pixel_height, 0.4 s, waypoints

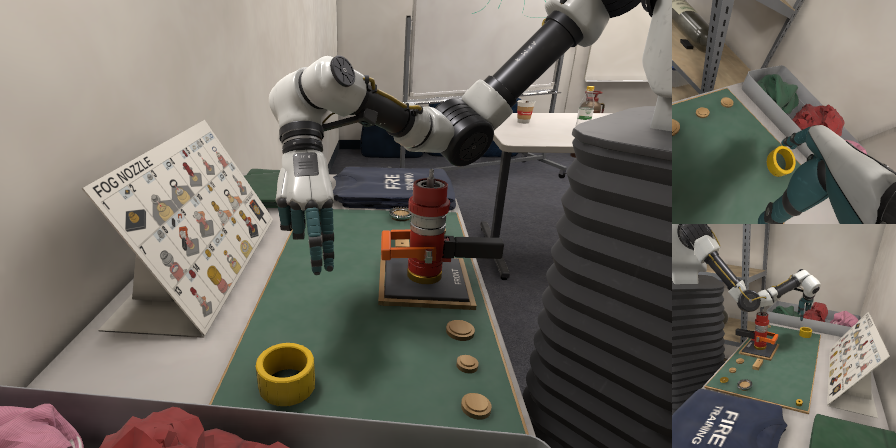R -30 309 598, 1 100 0, 11 0 -99, 96, tips 15 -11 124, 24 99 126, 6 104 126, -10 40 66, -21 39 60. Base. Camera 490, -1 42 91, 100 2 0

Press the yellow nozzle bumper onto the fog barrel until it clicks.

R283301125501532501500t500500500i500504498m500500500r500500500l500501500 B500500500
